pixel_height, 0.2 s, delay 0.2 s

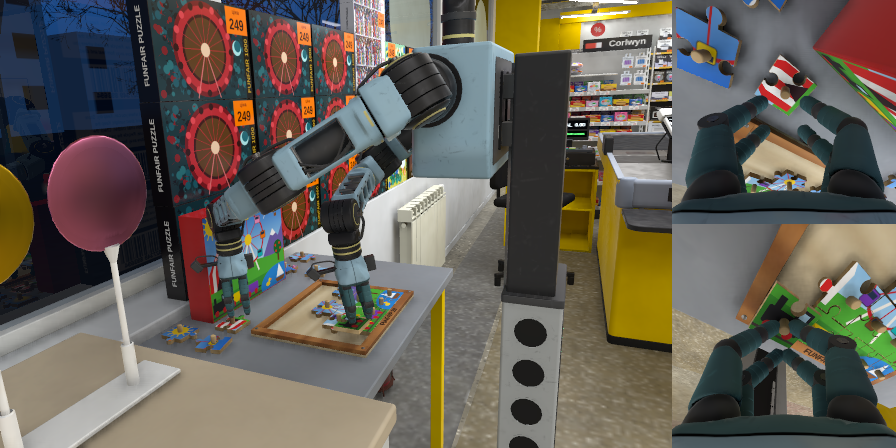R 29 451 978, 14 99 3, -18 0 98, 7, tips 19 -11 130, 19 12 131, -19 4 130, -19 -7 130. L -250 466 1082, 5 100 1, -19 0 98, 32, tips 18 24 131, 19 -24 131, -19 -24 131, -19 24 131. Base. Camera 518, -1 25 97, 100 5 0

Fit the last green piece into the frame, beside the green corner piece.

R359312068500500500493t500508497i500487495m500488494r500511495 L239305052500500500501t500500500i500500500m500500500r500500500 B500500500
